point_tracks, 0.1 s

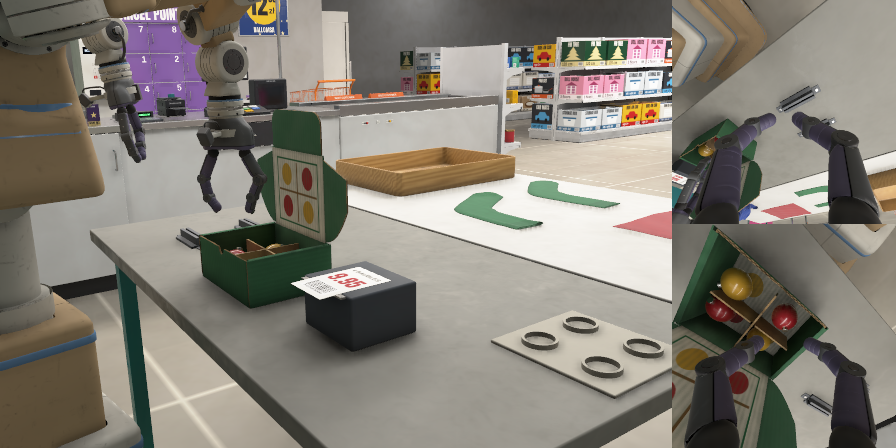R -177 -34 1062, 3 97 25, -94 -5 33, 47, tips 0 -32 146, 0 31 147. L -399 -142 1254, 20 95 25, -4 -25 97, 18, tips 0 17 146, 0 -17 147. Base. Camera 358, -3 -97 -24
0: (226.5, 132.8, 1.032)
1: (249.3, 203.9, 1.051)
2: (214.9, 202.4, 1.073)
3: (0.000, -0.032, 0.146)
4: (0.000, 0.031, 0.147)
10: (120.8, 93.5, 1.224)
11: (140.3, 151.5, 1.272)
12: (135.3, 154.0, 1.235)
13: (0.000, 0.017, 0.146)
14: (0.000, -0.017, 0.147)
base: (0.000, 0.000, 0.000)

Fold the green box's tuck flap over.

0: (227.7, 133.3, 1.035)
1: (250.4, 204.4, 1.053)
2: (215.9, 202.7, 1.075)
4: (0.000, 0.032, 0.147)
10: (122.1, 93.9, 1.226)
11: (141.5, 151.8, 1.274)
12: (136.5, 154.3, 1.238)
13: (0.000, 0.018, 0.146)
base: (-0.010, 0.000, -0.020)
